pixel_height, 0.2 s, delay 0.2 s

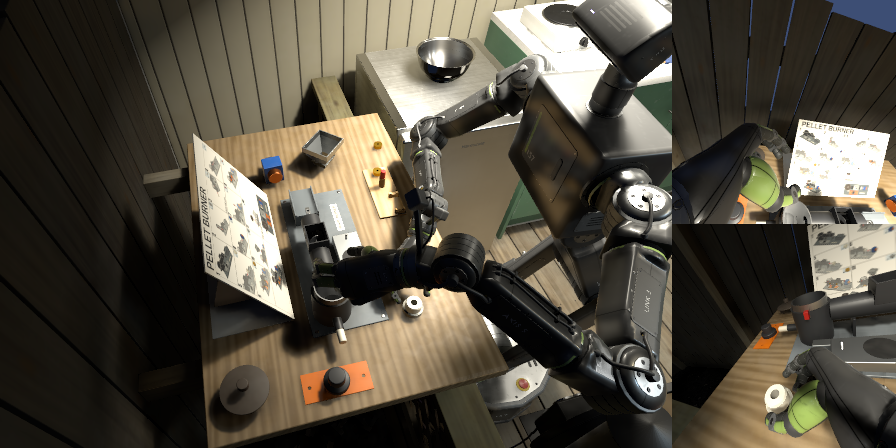R 175 929 551, 22 57 -79, -97 2 -26, 37, tips 15 11 125, 15 82 125, 6 44 74, -10 40 66, -21 39 60. L -1 631 445, -38 64 67, 87 0 49, 46, tips 15 -16 124, 23 -77 126, 6 -78 125, -10 -40 66, -22 -39 60. Base. Camera 970, 0 77 64, 100 0 0

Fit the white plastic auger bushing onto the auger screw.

R412301027500500500501t500500500i500500500m500500499r500500500l500500500 L336258339500500500501t500500500m500499500r500500499l500500499 B500500500
